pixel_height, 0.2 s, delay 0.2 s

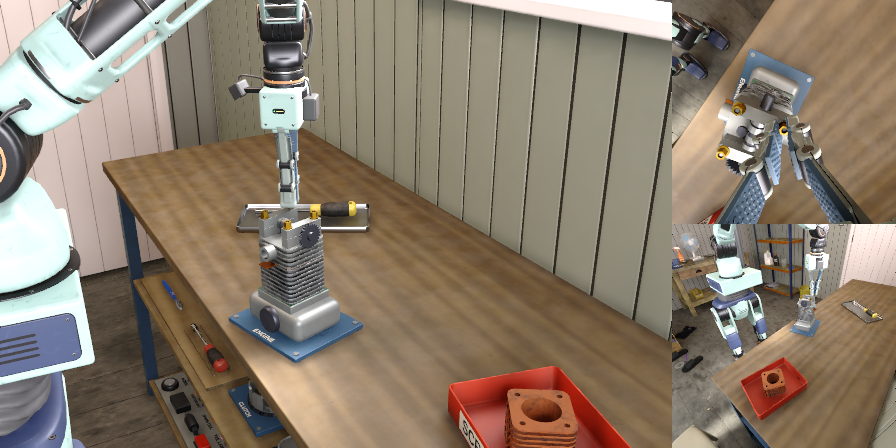R -88 453 1136, -1 100 1, 15 -1 99, 9. Base. Camera 680, -1 41 91, 100 3 0

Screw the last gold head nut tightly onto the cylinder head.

R289193227499604501491 B500500500
